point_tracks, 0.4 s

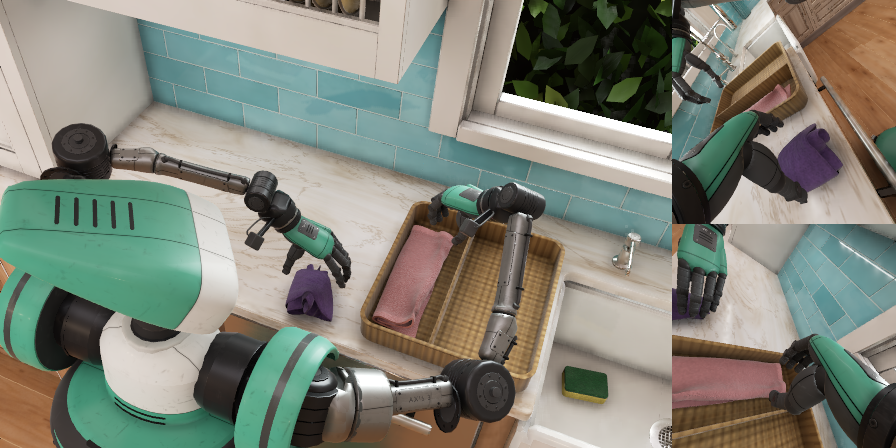R 221 10 1340, -12 59 80, -60 -69 41, 44, tips 15 17 124, 21 77 125, 4 76 126, -12 77 121, -27 78 109. L -43 104 1350, -1 69 72, -97 -18 16, 96, tips 15 12 123, 21 -106 124, 4 -106 125, -13 -107 122, -29 -104 102. Base. Camera 2030, 2 -69 -72
0: (461.5, 190.8, 1.244)
1: (455.8, 239.2, 1.327)
2: (434.4, 217.2, 1.354)
3: (0.015, 0.017, 0.124)
4: (0.021, 0.077, 0.125)
5: (0.004, 0.076, 0.126)
6: (-0.012, 0.077, 0.121)
7: (-0.027, 0.078, 0.109)
10: (312.8, 234.0, 1.264)
11: (286.2, 268.9, 1.359)
12: (341.4, 280.1, 1.341)
13: (0.015, 0.012, 0.123)
14: (0.021, -0.106, 0.124)
15: (0.004, -0.106, 0.125)
16: (-0.013, -0.107, 0.122)
17: (-0.029, -0.104, 0.102)
base: (0.000, 0.000, 0.000)

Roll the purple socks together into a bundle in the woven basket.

0: (461.6, 190.9, 1.244)
1: (455.9, 239.3, 1.327)
2: (434.5, 217.2, 1.354)
5: (0.004, 0.077, 0.125)
7: (-0.027, 0.079, 0.109)
10: (310.5, 233.5, 1.265)
11: (285.3, 269.2, 1.361)
12: (340.4, 279.6, 1.341)
13: (0.015, 0.013, 0.123)
15: (0.004, -0.106, 0.126)
17: (-0.028, -0.103, 0.103)
